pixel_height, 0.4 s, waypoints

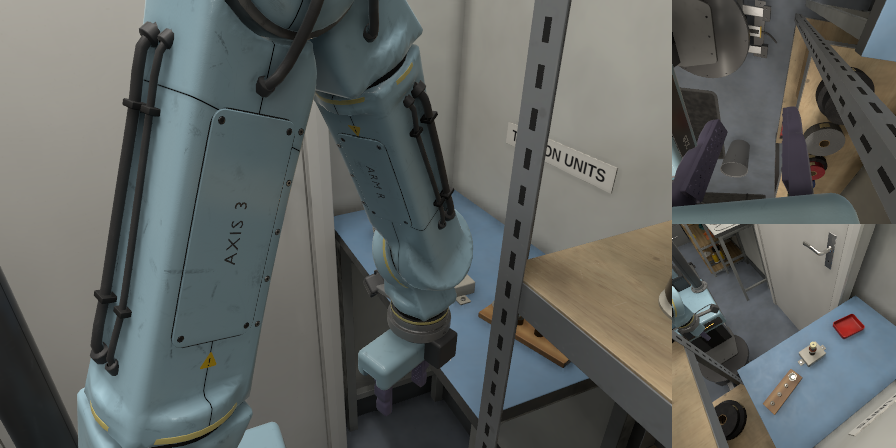R 75 462 435, 0 100 4, 75 -3 66, 50. Camera 609, -2 49 87, 100 5 0

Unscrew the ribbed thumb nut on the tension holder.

R397325128498537502491
